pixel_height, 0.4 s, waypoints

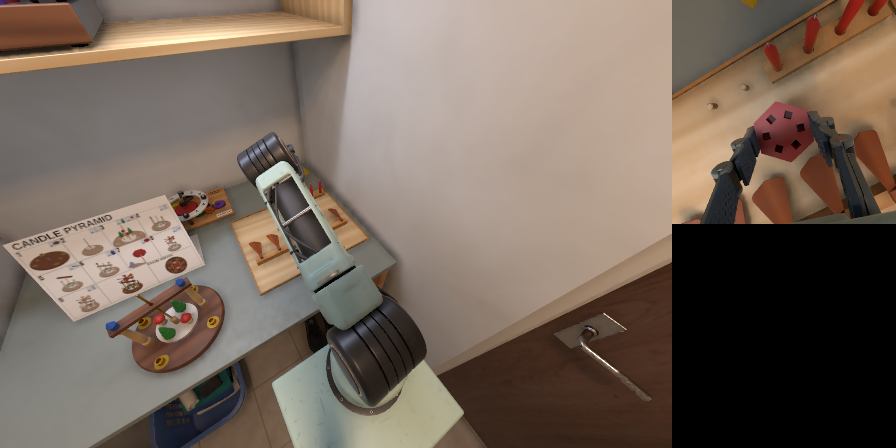R -190 710 739, -9 96 25, 95 1 31, 60. Base. Camera 788, 0 74 67, 100 0 0

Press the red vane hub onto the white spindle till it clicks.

R268218132499481499488 B500500500
